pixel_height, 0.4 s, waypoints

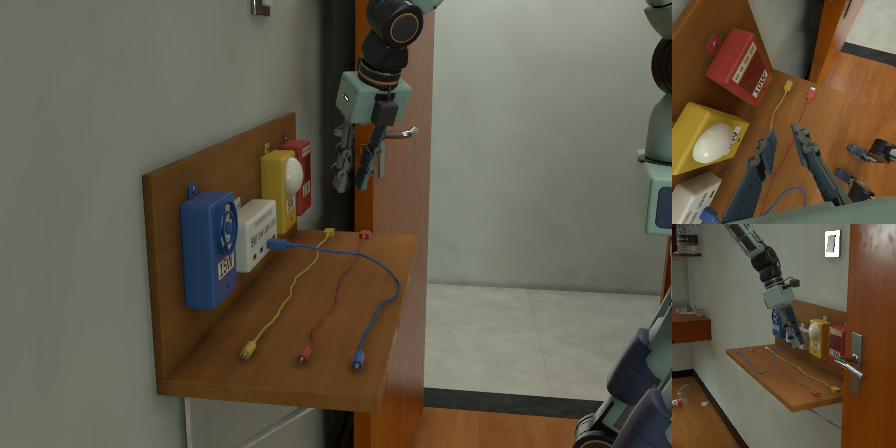R 26 227 1193, -21 90 37, 88 1 47, 29. Camera 368, 0 25 97, 100 0 0

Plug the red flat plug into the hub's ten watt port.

R359178125500536499500
